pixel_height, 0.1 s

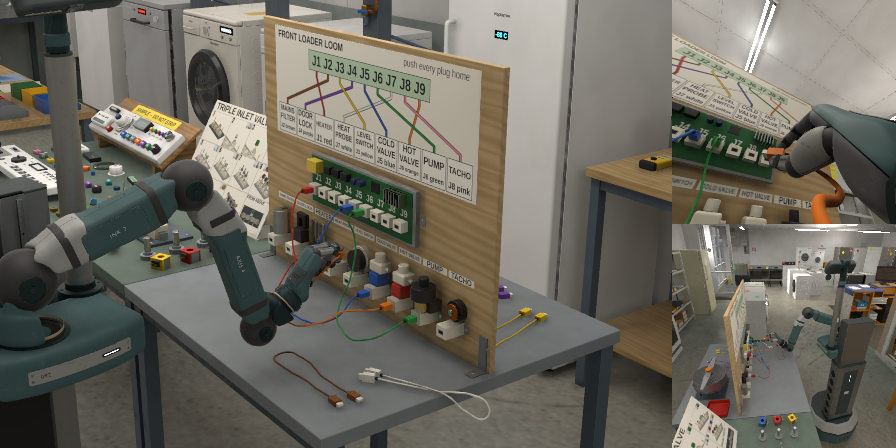R -1 781 2040, 73 -1 68, 20 -95 -23, 1, tips 15 35 124, 16 58 125, 6 45 63. Base. Camera 995, 0 33 94, 100 1 0

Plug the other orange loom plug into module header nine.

R361246236499515480499t502515495i503484494m500500500 B500500500
